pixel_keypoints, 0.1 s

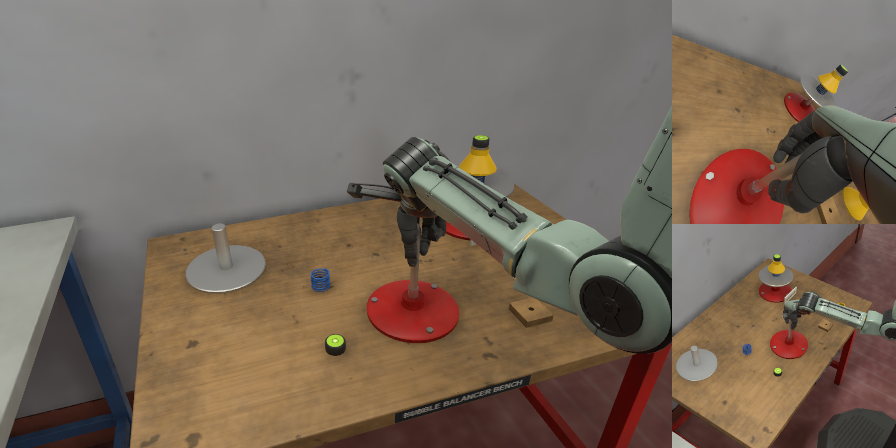R 154 53 926, 5 86 50, 38 -48 79, 23, tips 19 35 148, 31 78 150, 8 77 150, -13 48 79. Base. Camera 669, -4 -86 -51

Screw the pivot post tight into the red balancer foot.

R581458500578548502578532500t500500501i499500500m500500499r500500500 B500500500
